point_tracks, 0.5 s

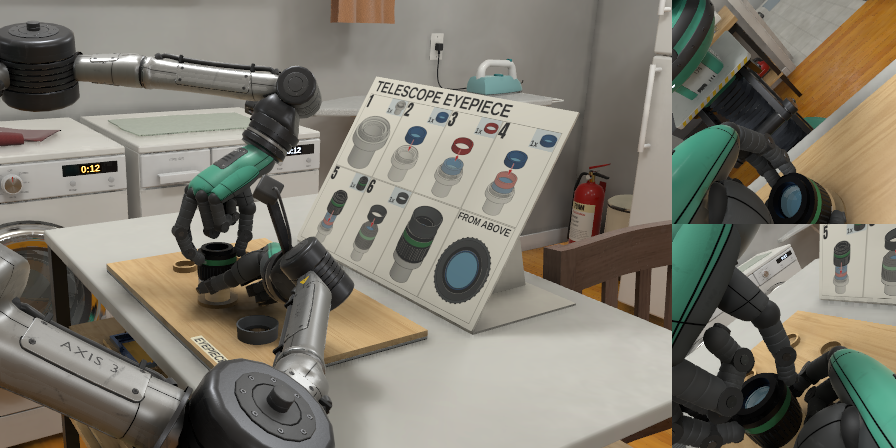R -150 71 982, -84 30 45, 38 -25 89, 25, tips 16 20 125, 15 77 125, 7 45 63, -10 43 56, -22 42 51. L -149 32 972, -3 96 27, 88 -11 46, 42, tips 15 -18 124, 24 -75 126, 6 -74 125, -10 -43 56, -22 -42 51. Camera 398, 3 -96 -29
0: (294.9, 252.4, 0.929)
1: (208.3, 284.7, 0.962)
2: (226.8, 273.4, 1.003)
3: (0.016, 0.020, 0.125)
4: (0.015, 0.077, 0.125)
5: (0.007, 0.045, 0.063)
6: (-0.010, 0.043, 0.056)
7: (-0.022, 0.042, 0.051)
10: (215.0, 154.7, 0.939)
11: (239.5, 245.5, 0.986)
12: (192.9, 251.4, 0.958)
13: (0.015, -0.018, 0.124)
14: (0.024, -0.075, 0.126)
15: (0.006, -0.074, 0.125)
16: (-0.010, -0.043, 0.056)
17: (-0.022, -0.042, 0.051)

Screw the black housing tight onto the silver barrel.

0: (294.9, 252.3, 0.929)
1: (211.5, 282.7, 0.969)
2: (223.7, 275.2, 0.996)
3: (0.017, 0.038, 0.121)
4: (0.017, 0.060, 0.122)
7: (-0.021, 0.042, 0.051)
10: (215.4, 154.3, 0.939)
11: (242.8, 244.7, 0.989)
12: (190.1, 251.7, 0.955)
13: (0.016, -0.013, 0.125)
14: (0.025, -0.081, 0.126)
15: (0.006, -0.080, 0.125)
16: (-0.010, -0.042, 0.057)
17: (-0.021, -0.041, 0.051)
